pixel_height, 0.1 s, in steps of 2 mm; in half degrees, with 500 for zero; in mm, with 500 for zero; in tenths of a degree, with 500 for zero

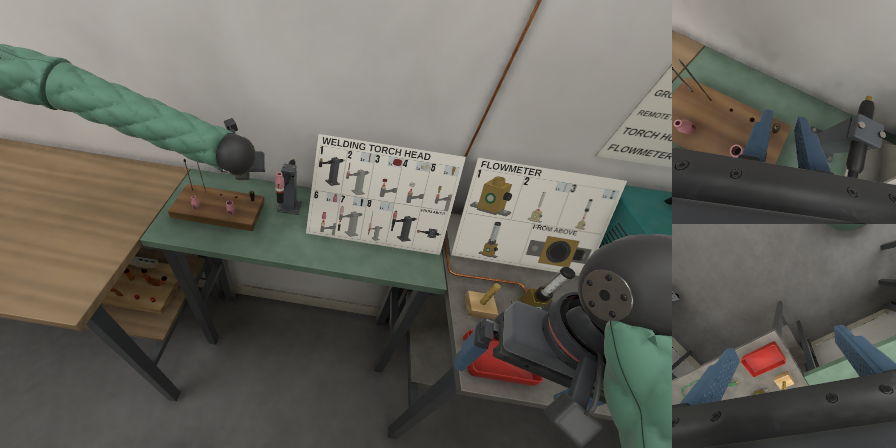R 255 392 121, 0 100 0, -92 0 38, 110. L -198 567 723, -9 70 71, 99 0 12, 27. Base. Camera 1604, 7 73 68, 100 -10 0

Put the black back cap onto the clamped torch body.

R511379606 L248177498500500500500 B500500500
